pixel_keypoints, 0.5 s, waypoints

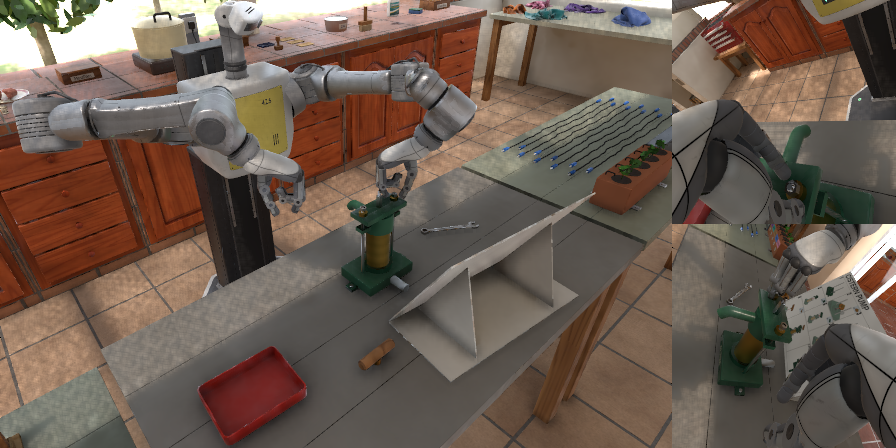R -105 -33 934, 3 82 57, 98 -12 13, 12, tips 15 31 135, 17 71 136, 7 47 80, -11 43 71. L 136 -74 1056, 2 83 56, 99 5 -11, 11, tips 15 -31 134, 16 -70 135, 6 -47 80, -11 -43 71. Base. Camera 765, -3 -82 -57

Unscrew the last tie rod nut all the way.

R443395501443474501455472500t500500500i500500500m500500500r500500500 L559380500562452502552451501t500500500i500500500m501500500r500500499 B500500500
